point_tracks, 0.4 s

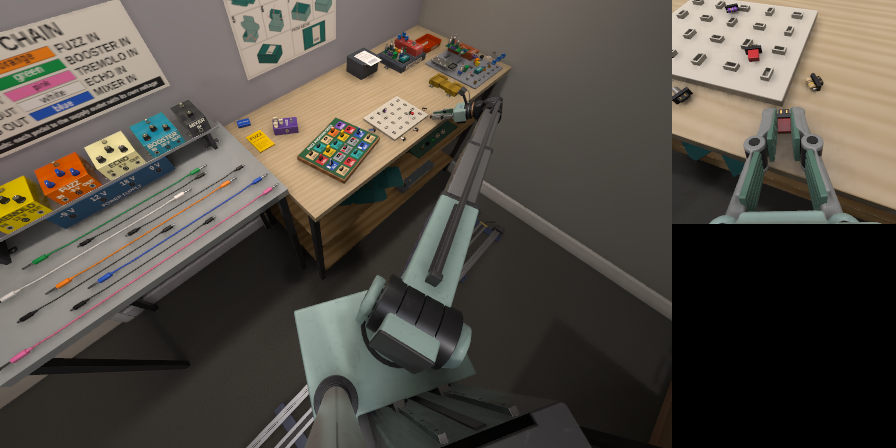R 470 -510 1169, -78 -14 61, 47 -77 43, 13. Base. Camera 790, 0 -49 -87
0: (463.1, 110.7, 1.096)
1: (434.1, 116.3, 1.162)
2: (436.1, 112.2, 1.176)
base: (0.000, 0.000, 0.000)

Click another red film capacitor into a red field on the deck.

0: (463.9, 99.8, 1.050)
1: (434.6, 108.1, 1.127)
2: (436.0, 105.5, 1.136)
